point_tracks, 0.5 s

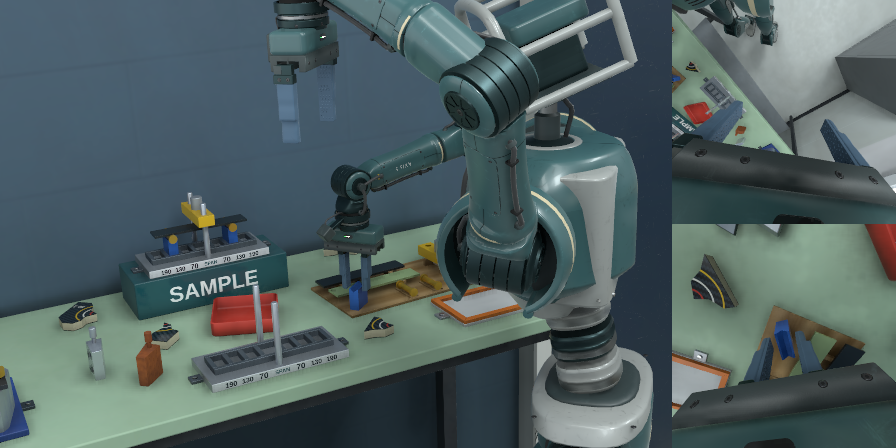R 40 117 1920, 6 94 33, -90 -9 42, 32. L -33 -129 1219, 6 95 32, -36 32 -88, 110. Base. Camera 1688, -6 -95 -32
0: (352.1, 225.0, 1.881)
1: (367.3, 283.4, 1.909)
2: (343.4, 280.2, 1.931)
10: (302.7, 25.1, 1.180)
11: (288.8, 133.3, 1.162)
12: (327.9, 109.9, 1.276)
base: (0.000, 0.000, 0.000)

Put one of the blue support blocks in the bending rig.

0: (352.6, 230.2, 1.883)
1: (367.6, 288.4, 1.912)
2: (343.8, 285.2, 1.934)
10: (302.6, 25.1, 1.180)
11: (288.7, 133.3, 1.162)
12: (327.8, 109.9, 1.276)
